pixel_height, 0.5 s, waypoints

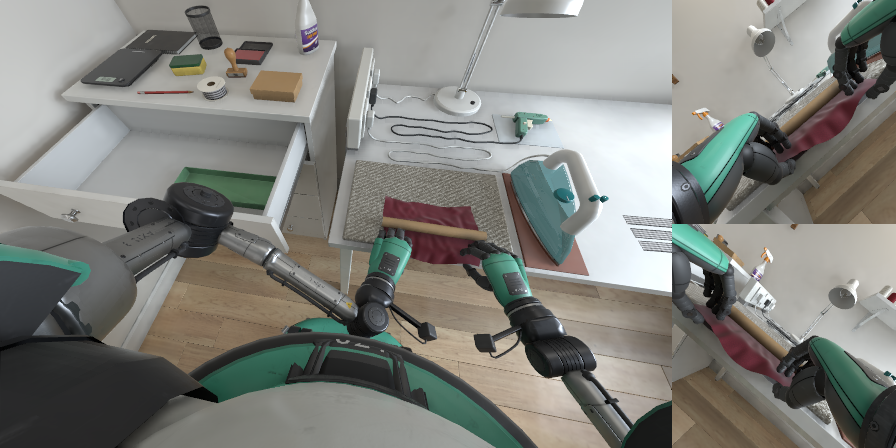R 302 515 186, -7 81 58, -10 -58 81, 17, tips 15 32 124, 21 63 126, 4 65 126, -13 61 122, -28 63 109. L 140 514 215, 24 81 53, -36 58 -73, 17, tips 15 -32 124, 21 -63 125, 4 -64 125, -13 -61 122, -27 -64 109. Base. Camera 534, -2 87 49, 100 2 0

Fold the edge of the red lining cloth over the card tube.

R467257026492500499483t500508500i500490500m500489500r500489500l500488500 L398246027493500503483t500491500i500509500m500509500r500511500l500510500 B500500500
